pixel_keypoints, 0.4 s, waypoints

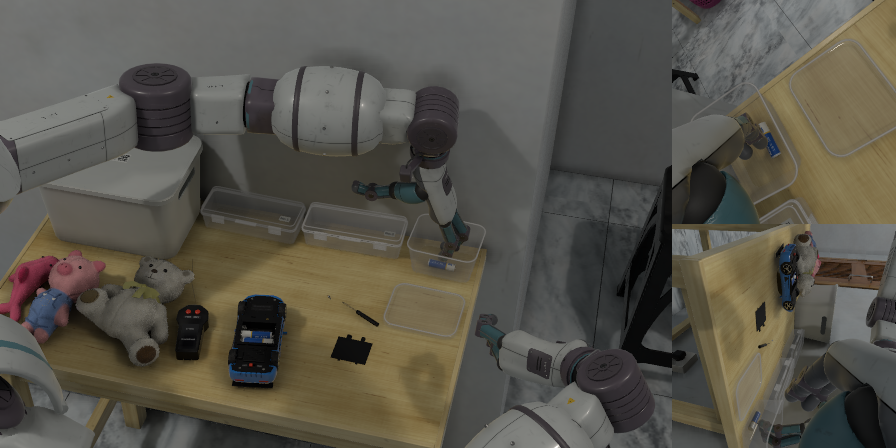R 302 177 1688, 24 -17 95, -96 -19 21, 119, tips 21 -14 152, 29 128 154, 6 130 155. L 106 1 1968, -60 39 70, -76 -55 -34, 119, tips 21 44 130, 30 -160 131, 6 -160 131. Camera 1388, 0 -75 -66

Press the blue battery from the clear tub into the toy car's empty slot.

R691707500t500500500i500502500m500499500 L608448491532456491590524491t500500500i500500500m500499500
